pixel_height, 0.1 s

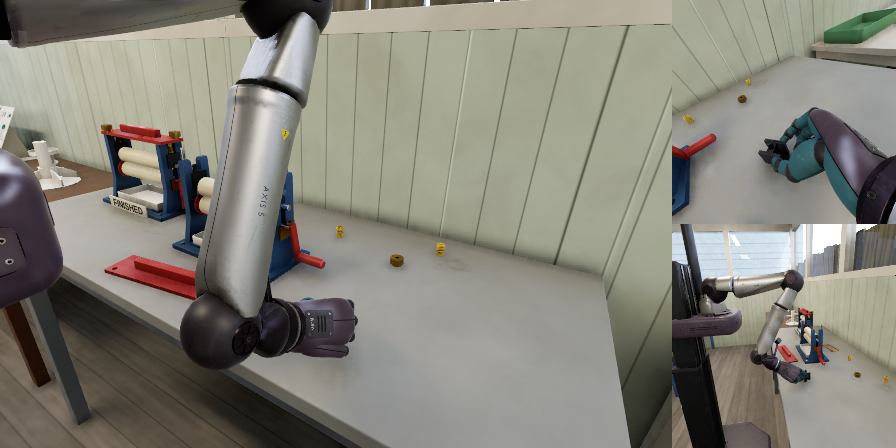R -9 359 458, -7 64 76, 100 0 9, 12, tips 15 28 124, 16 66 125, 7 44 66, -9 40 59, -21 39 54. Base. Camera 397, 1 40 92, 100 -2 0

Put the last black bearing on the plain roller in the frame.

R324308050500500500488t501519494i503481494m500500498r500501499l500501499 B500500500
